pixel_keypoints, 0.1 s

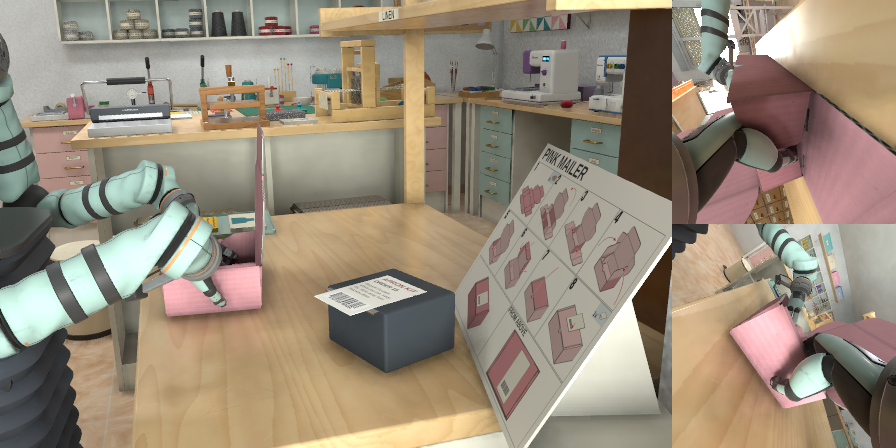R -165 105 935, 29 77 57, -16 -55 82, 5, tips 14 32 102, 17 50 103, 3 51 104. L -187 59 1128, 77 59 25, -18 -18 97, 0, tips 13 -34 104, 18 -44 105, 3 -43 105. Base. Camera 1142, -3 -97 -26

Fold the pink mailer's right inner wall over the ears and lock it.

R351517493386614503385599497t502515493i500494497m500494497 L335491501392550501392554501t506473486i497522487m502511494 B500500500
